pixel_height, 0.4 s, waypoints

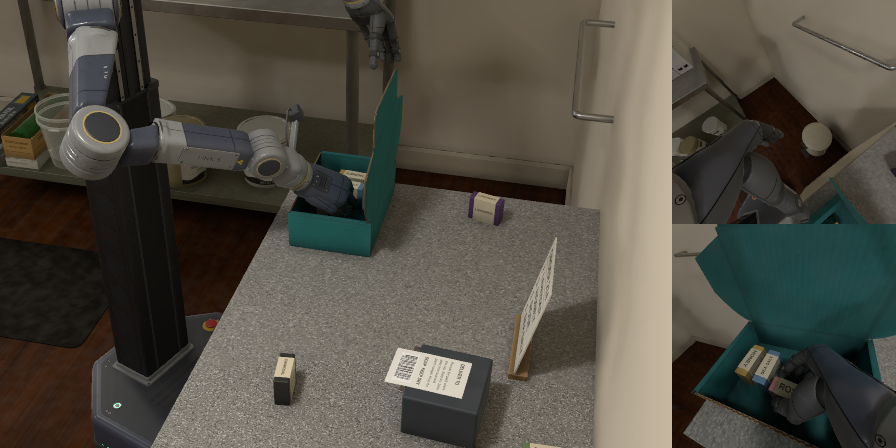R -10 987 1526, 1 76 65, 97 16 -20, 20, tips 15 29 124, 21 65 125, 4 65 124, -13 62 121, -27 63 109. L 97 792 1726, 14 93 -35, -41 -27 -87, 96, tips 15 12 123, 21 -106 124, 4 -106 125, -13 -107 122, -28 -104 102. Base. Camera 1031, 0 57 82, 100 0 0

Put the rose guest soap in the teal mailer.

R330195044500500500502t500498500i500502500m500502500r500502500l500502500 L384059240500500500500 B500500500
